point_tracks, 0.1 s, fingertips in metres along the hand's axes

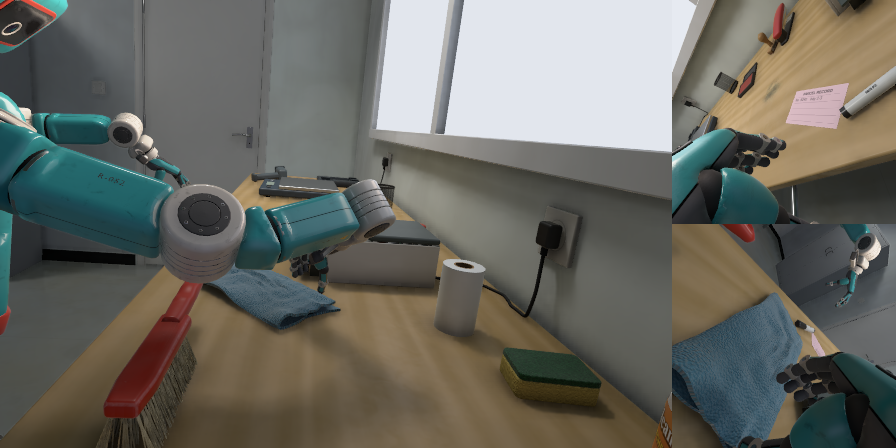R -41 83 634, -11 90 43, -72 -37 59, 43, tips 10 4 82, 14 57 83, 3 57 83, -8 58 80, -18 59 72. L -371 -63 945, -5 96 26, -81 11 -58, 63, tips 10 8 81, 14 -68 82, 3 -70 83, -9 -70 81, -18 -67 68. Camera 287, 9 -97 -22
0: (314.6, 205.4, 0.583)
1: (322.4, 288.0, 0.615)
2: (293.8, 269.3, 0.653)
3 thumb: (0.010, 0.004, 0.082)
4 index: (0.014, 0.057, 0.083)
5 middle: (0.003, 0.057, 0.083)
6 ring: (-0.008, 0.058, 0.080)
7 little: (-0.018, 0.059, 0.072)
10: (166.5, 140.4, 0.914)
11: (149.7, 196.2, 0.921)
12: (188.2, 193.4, 0.969)
13 thumb: (0.010, 0.008, 0.081)
14 index: (0.014, -0.068, 0.082)
15 middle: (0.003, -0.070, 0.083)
16 ring: (-0.009, -0.070, 0.081)
17 little: (-0.018, -0.067, 0.068)

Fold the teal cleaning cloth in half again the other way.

0: (315.3, 212.7, 0.590)
1: (318.9, 295.6, 0.618)
2: (292.0, 275.9, 0.657)
7 little: (-0.018, 0.058, 0.072)
13 thumb: (0.010, 0.007, 0.081)
14 index: (0.014, -0.070, 0.082)
16 ring: (-0.008, -0.070, 0.080)
